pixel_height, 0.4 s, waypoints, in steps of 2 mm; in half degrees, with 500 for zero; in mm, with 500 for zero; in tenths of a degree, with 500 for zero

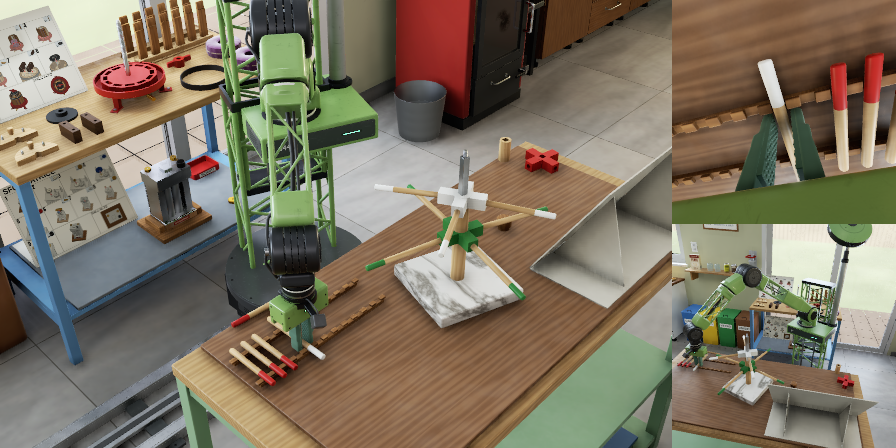R -108 1137 1180, 0 100 0, -72 0 -70, 18. Base. Camera 1972, -2 58 81, 100 4 0

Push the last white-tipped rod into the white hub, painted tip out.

R302345417500502500482 B500500500
